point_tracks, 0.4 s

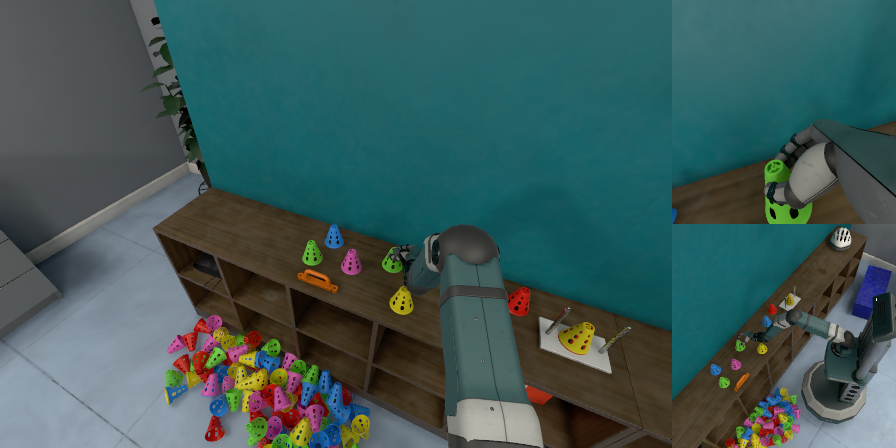R 211 101 1059, -50 0 87, 80 -39 46, 30, tips 15 24 124, 22 67 126, 4 71 126. Base. Camera 834, 0 -76 -65
0: (420.2, 254.9, 0.954)
1: (389.9, 254.8, 1.047)
2: (399.9, 248.7, 1.070)
3: (0.015, 0.024, 0.124)
4: (0.022, 0.067, 0.126)
5: (0.004, 0.071, 0.126)
base: (0.000, 0.000, 0.000)

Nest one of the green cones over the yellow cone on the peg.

0: (429.0, 238.6, 0.898)
1: (398.0, 238.8, 0.995)
2: (405.3, 234.7, 1.011)
3: (0.016, 0.033, 0.123)
4: (0.021, 0.063, 0.125)
5: (0.004, 0.066, 0.125)
